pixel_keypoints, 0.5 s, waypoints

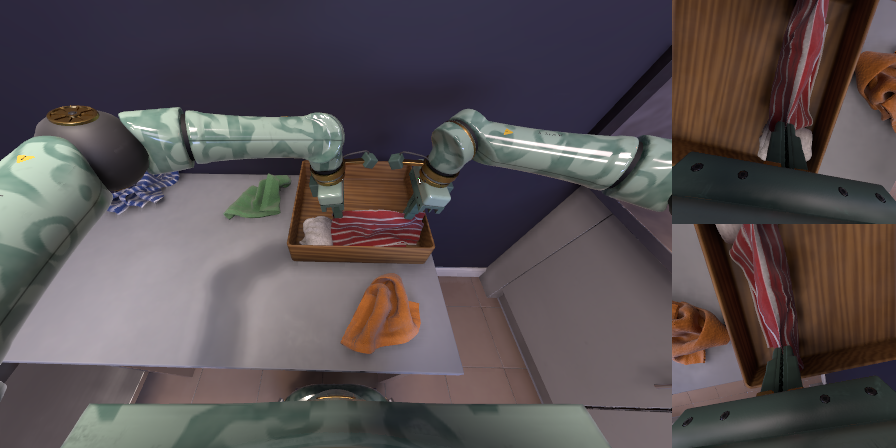R 181 -27 551, -15 56 81, 1 -82 57, 2. L 5 -30 554, 15 57 81, -1 82 -57, 2. Base. Head 0 52. Camera 1338, 0 -62 -79

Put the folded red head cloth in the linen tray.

R583429645565480622563475613 L494428644501480621501473612 B500500500 E501500
